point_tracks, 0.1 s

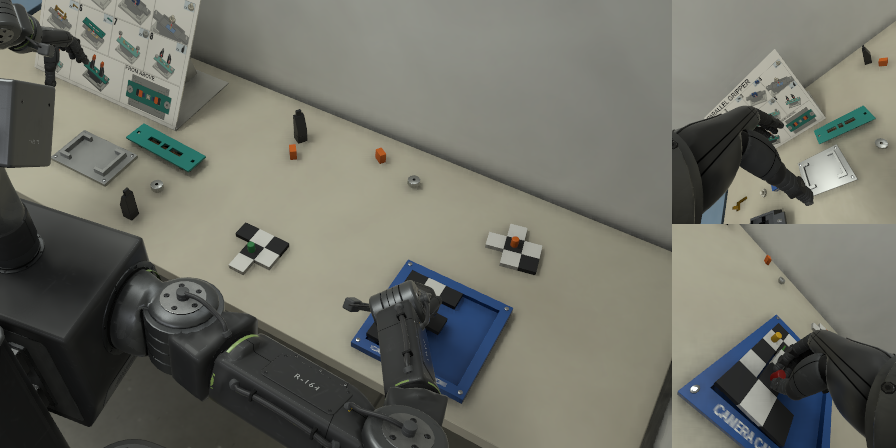R 121 162 1272, 0 64 77, 43 -70 57, 6, tips 12 30 104, 19 48 105, 5 48 105, -9 36 47, -18 35 43. L -482 -267 1361, 0 66 75, -37 70 -61, 81, tips 13 10 103, 18 -89 104, 3 -90 105, -11 -90 102, -24 -88 86. Base. Camera 1110, 0 -66 -75
0: (412.4, 278.1, 1.180)
1: (404.1, 325.8, 1.265)
2: (409.9, 313.9, 1.280)
3: (0.012, 0.030, 0.104)
4: (0.019, 0.048, 0.105)
5: (0.005, 0.048, 0.105)
6: (-0.009, 0.036, 0.047)
7: (-0.018, 0.035, 0.043)
10: (46.9, 15.6, 1.270)
11: (49.1, 90.2, 1.330)
12: (81.9, 57.6, 1.392)
13: (0.013, 0.010, 0.103)
14: (0.018, -0.089, 0.104)
15: (0.003, -0.090, 0.105)
16: (-0.011, -0.090, 0.102)
17: (-0.024, -0.088, 0.086)
base: (0.000, 0.000, 0.000)

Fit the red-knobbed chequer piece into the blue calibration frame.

0: (412.0, 280.1, 1.183)
1: (404.4, 326.2, 1.270)
2: (408.9, 317.0, 1.281)
3: (0.015, 0.045, 0.098)
4: (0.018, 0.039, 0.102)
5: (0.005, 0.040, 0.101)
6: (-0.009, 0.035, 0.047)
10: (46.8, 15.7, 1.270)
11: (49.0, 90.2, 1.330)
12: (81.8, 57.6, 1.391)
